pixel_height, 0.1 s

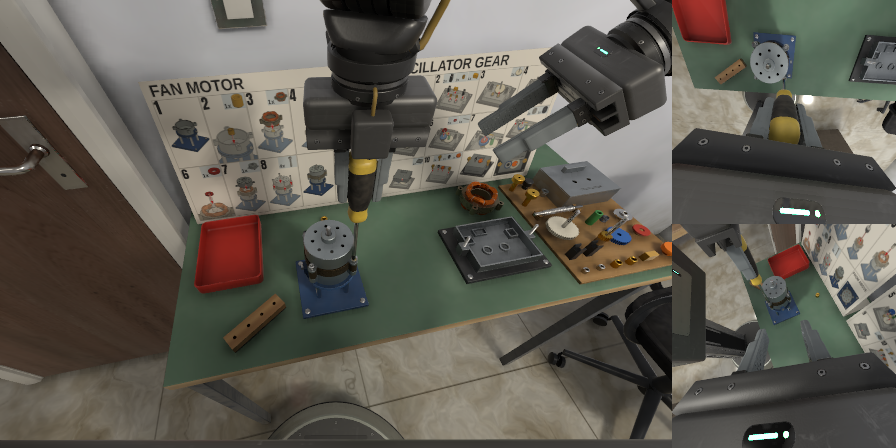R 195 192 298, -71 71 0, 1 0 100, 46. L 28 230 246, 0 100 1, 100 0 4, 29. Base. Head 0 50. Camera 509, 0 77 64, 100 0 0

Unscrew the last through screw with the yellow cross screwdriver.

R497135316 L357190275500429499471
